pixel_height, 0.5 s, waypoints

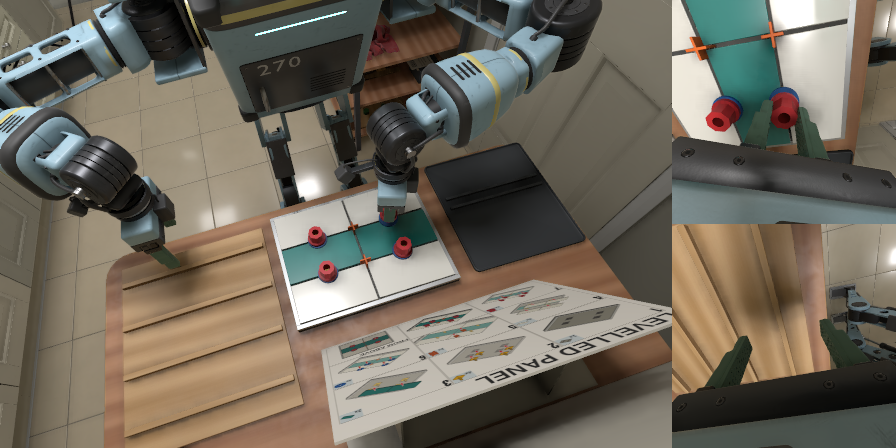R -350 595 321, 1 100 -1, -30 1 95, 81. L 60 639 400, 0 100 -1, 9 1 100, 28. Base. Camera 701, -6 86 50, 100 7 0

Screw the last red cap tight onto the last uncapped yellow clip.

R169240105 L388208062500597500472 B500500500
